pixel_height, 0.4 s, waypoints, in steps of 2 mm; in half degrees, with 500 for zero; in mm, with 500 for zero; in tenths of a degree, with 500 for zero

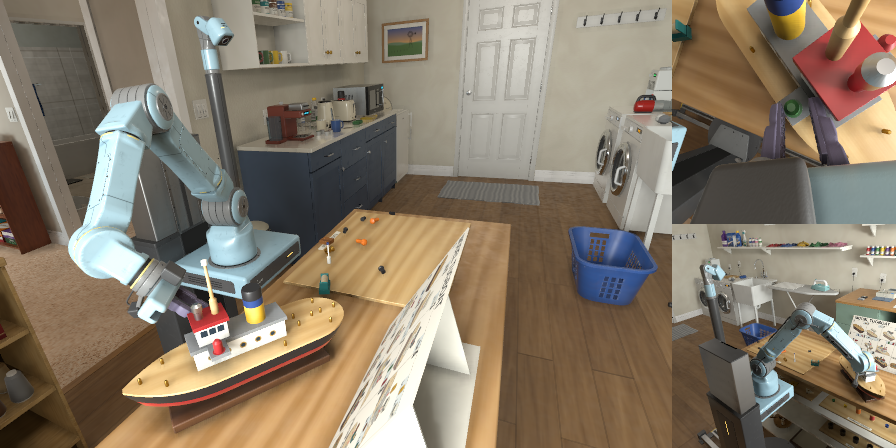R -281 397 585, 71 70 6, 9 0 -100, 24. Base. Camera 1390, -2 39 92, 100 6 0

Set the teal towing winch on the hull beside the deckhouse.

R194286515500500504500 B500500500
